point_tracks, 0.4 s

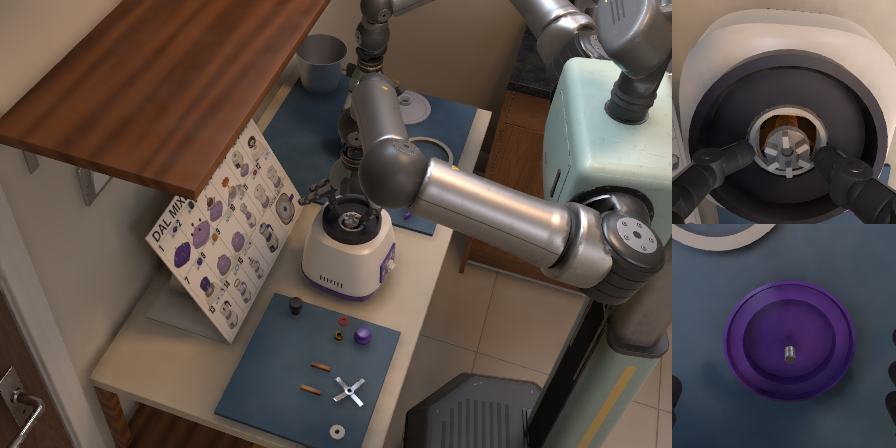R 72 -266 1845, -4 68 74, -50 62 -60, 126, tips 0 -74 145, 23 73 147, 0 73 147, -23 73 147. L 31 -20 1532, -5 67 74, 90 34 -26, 36, tips 0 28 145, 23 -99 133, 0 -26 147, -23 -101 131. Base. Camera 1291, 5 -67 -74
0: (367.9, 74.9, 1.756)
1: (378.2, 99.4, 1.888)
2: (349.6, 131.3, 1.801)
3: (0.000, -0.074, 0.145)
4: (0.023, 0.073, 0.147)
5: (0.000, 0.073, 0.147)
6: (-0.023, 0.073, 0.147)
10: (354.0, 170.5, 1.444)
11: (362.7, 217.7, 1.525)
12: (337.8, 208.4, 1.540)
13: (0.000, 0.028, 0.145)
14: (0.023, -0.099, 0.133)
15: (0.000, -0.026, 0.147)
16: (-0.023, -0.101, 0.131)
base: (0.000, 0.000, 0.000)

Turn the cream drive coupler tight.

0: (368.0, 74.9, 1.756)
1: (378.3, 99.4, 1.888)
2: (349.7, 131.2, 1.801)
3: (0.000, -0.075, 0.145)
10: (354.1, 170.7, 1.444)
11: (361.8, 217.6, 1.526)
12: (339.0, 209.0, 1.540)
13: (0.000, 0.025, 0.145)
14: (0.023, -0.103, 0.129)
15: (0.000, -0.022, 0.147)
16: (-0.023, -0.103, 0.129)
